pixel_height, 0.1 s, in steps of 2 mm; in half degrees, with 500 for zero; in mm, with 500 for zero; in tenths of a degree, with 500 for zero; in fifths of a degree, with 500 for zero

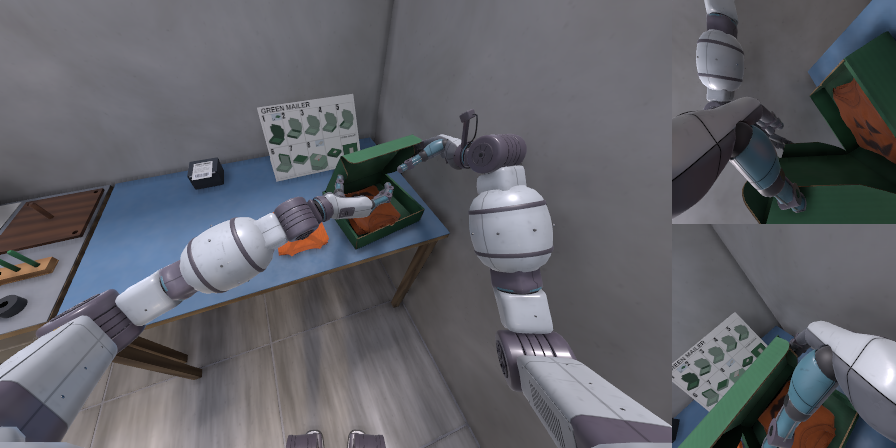R 224 404 611, -78 54 31, 47 19 86, 119, tips 16 -32 144, 27 137 150, 7 132 154. L 79 442 521, 28 8 96, -95 -8 29, 119, tips 21 12 152, 30 -129 154, 6 -130 154. Base. Head 0 50. Camera 1457, 0 77 64, 100 0 0

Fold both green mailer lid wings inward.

R407157525500500500499t500500500i508493504m505490503 L362186506499503500498t500496501i500499500m500500500
